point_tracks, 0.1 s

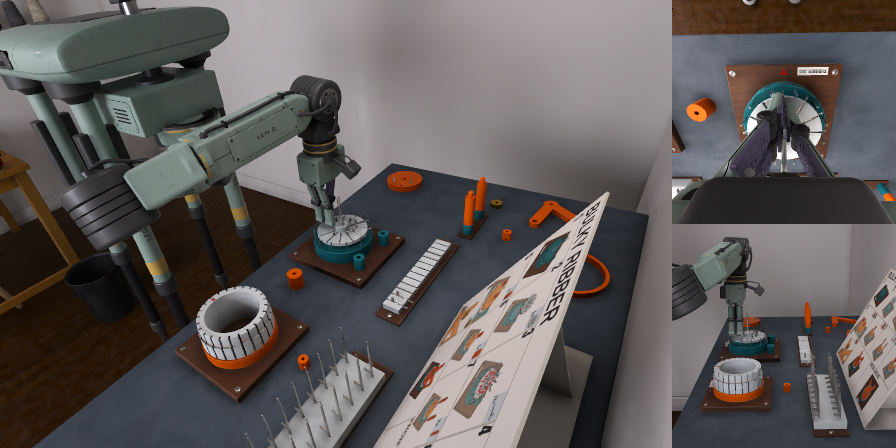R -18 -18 820, 7 81 58, 62 -49 62, 1. Base. Camera 516, -11 -82 -55
0: (320.9, 162.4, 0.751)
1: (323.0, 216.6, 0.814)
2: (329.3, 211.8, 0.827)
base: (0.000, 0.000, 0.000)

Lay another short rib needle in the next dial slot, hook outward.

0: (320.9, 162.3, 0.751)
1: (321.5, 217.7, 0.811)
2: (330.7, 210.6, 0.830)
